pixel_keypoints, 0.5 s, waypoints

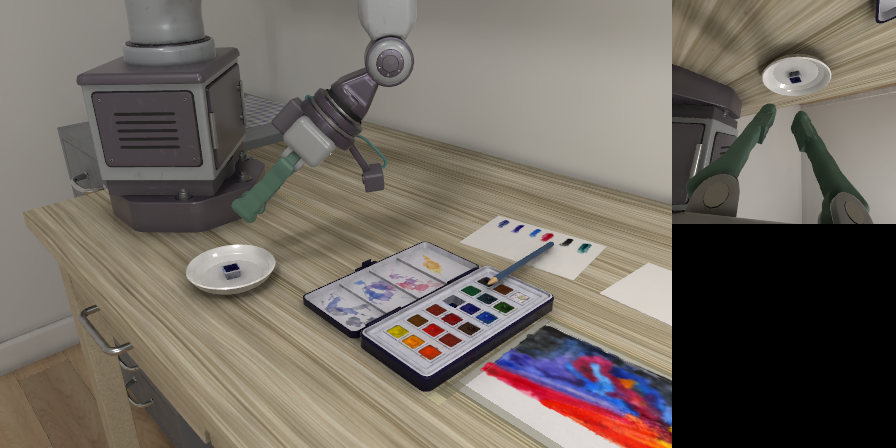R -95 -25 655, -68 66 30, -14 29 -95, 22. Camera 1098, -3 -90 -43

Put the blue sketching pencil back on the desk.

R512345475467446524441448539
